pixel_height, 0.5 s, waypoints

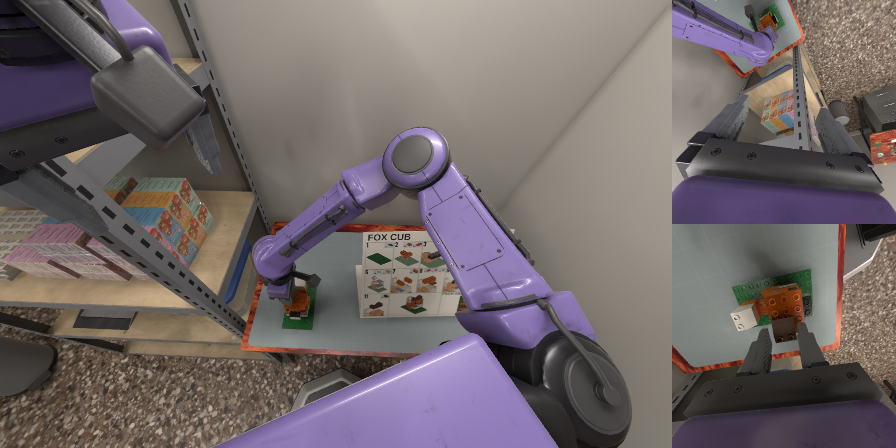R -136 627 249, 0 100 0, -7 0 -100, 37. L -168 138 159, -22 96 20, -69 -1 -73, 94. Base. Camera 757, 0 78 63, 100 0 0

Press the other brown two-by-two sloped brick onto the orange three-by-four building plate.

R330285180496564502481 L153182620499500500500 B500500500
